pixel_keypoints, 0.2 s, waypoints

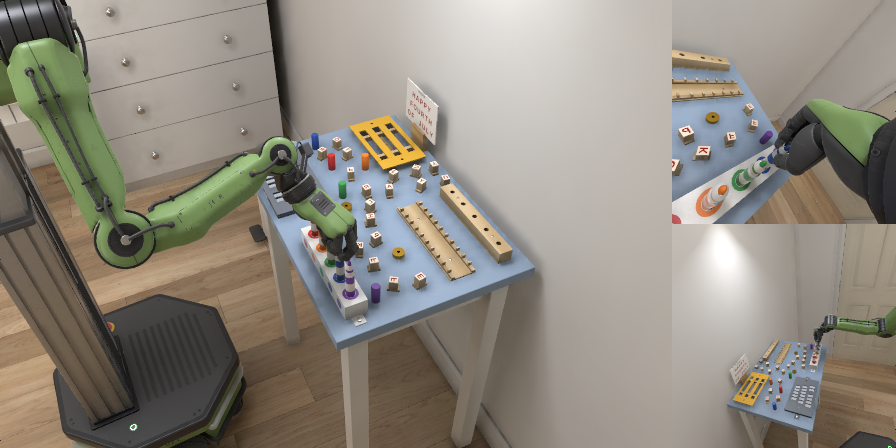R 7 50 1127, 10 74 66, 82 31 -47, 9, tips 15 32 124, 23 55 125, 6 57 125, -10 43 56. Base. Camera 927, -4 -73 -69

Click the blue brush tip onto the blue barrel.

R495456490495525492510534489t500497500i500504500m500504500r500499501 B500500500
